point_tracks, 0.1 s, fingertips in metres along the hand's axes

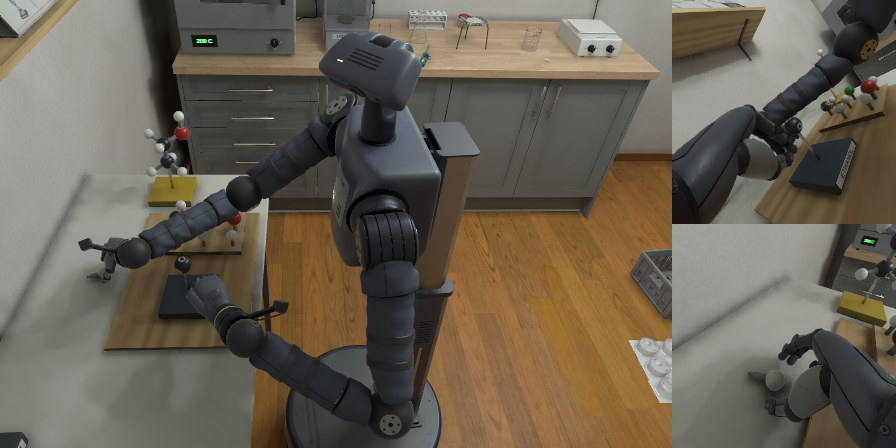R -603 116 1375, -53 65 54, -21 -72 67, 55, tips 15 12 124, 24 82 125, 6 83 125, -10 40 66, -21 39 59. L -291 158 1176, -44 21 88, 44 90 0, 0, tips 15 -43 123, 24 -50 125, 6 -51 125, -10 -41 60, -22 -40 54. Base. Camera 1038, 4 -76 -65
0: (119.7, 238.1, 1.310)
1: (104.2, 278.4, 1.350)
2: (106.6, 256.3, 1.400)
3 thumb: (0.015, 0.012, 0.124)
4 index: (0.024, 0.082, 0.125)
5 middle: (0.006, 0.083, 0.125)
6 ring: (-0.010, 0.040, 0.066)
7 little: (-0.021, 0.039, 0.059)
10: (218.4, 288.3, 1.071)
11: (207.5, 297.5, 1.176)
12: (203.7, 289.5, 1.176)
13 thumb: (0.015, -0.043, 0.123)
14 index: (0.024, -0.050, 0.125)
15 middle: (0.006, -0.051, 0.125)
16 ring: (-0.010, -0.041, 0.060)
17 little: (-0.022, -0.040, 0.054)
base: (0.000, 0.000, 0.000)

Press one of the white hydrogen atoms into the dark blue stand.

0: (119.8, 241.6, 1.317)
1: (103.0, 280.5, 1.357)
2: (105.7, 260.0, 1.404)
3 thumb: (0.015, 0.014, 0.124)
4 index: (0.024, 0.081, 0.125)
5 middle: (0.006, 0.082, 0.125)
6 ring: (-0.011, 0.040, 0.066)
7 little: (-0.021, 0.039, 0.060)
10: (218.3, 288.4, 1.071)
11: (207.4, 297.6, 1.176)
12: (203.6, 289.6, 1.176)
13 thumb: (0.014, -0.044, 0.123)
14 index: (0.024, -0.048, 0.124)
15 middle: (0.005, -0.049, 0.125)
16 ring: (-0.010, -0.041, 0.059)
17 little: (-0.021, -0.040, 0.054)
